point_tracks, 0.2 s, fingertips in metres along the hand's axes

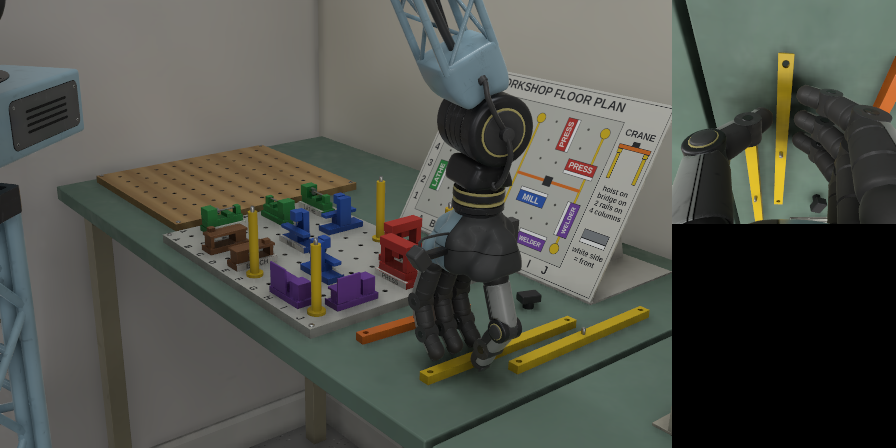R 161 146 1103, -1 93 36, -57 -30 76, 24, tips 0 -25 176, 30 22 178, 0 22 179, -30 22 178. Camera 539, 0 -94 -35
0: (473.3, 252.5, 1.059)
1: (478.8, 350.0, 1.086)
2: (454.5, 335.6, 1.119)
3 thumb: (0.000, -0.025, 0.176)
4 index: (0.030, 0.022, 0.178)
5 middle: (0.000, 0.022, 0.179)
6 ring: (-0.030, 0.022, 0.178)

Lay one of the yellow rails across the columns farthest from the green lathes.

0: (473.4, 258.5, 1.061)
1: (479.3, 355.8, 1.088)
2: (454.9, 341.2, 1.121)
5 middle: (0.000, 0.022, 0.178)
